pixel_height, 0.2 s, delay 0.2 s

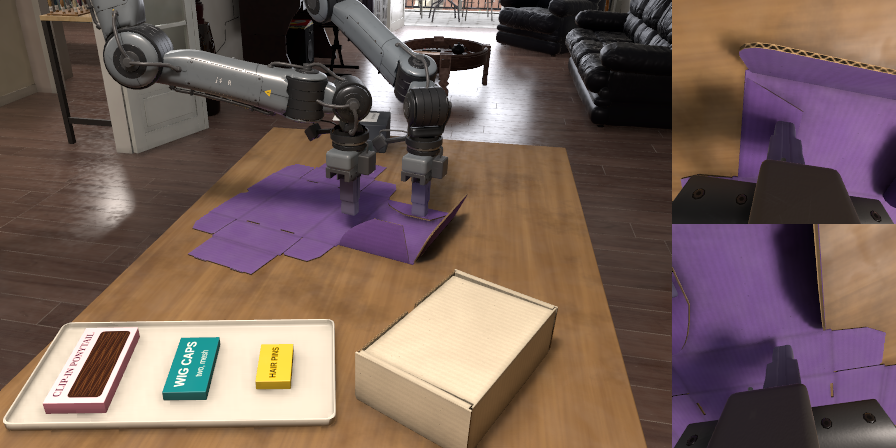R 22 499 1028, 1 100 0, -49 0 -87, 0. L 162 530 1081, 0 100 -1, -49 -1 -87, 0. Base. Camera 552, 0 46 89, 100 1 0

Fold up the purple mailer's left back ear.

R330219018500500500500 L417210015501500500500
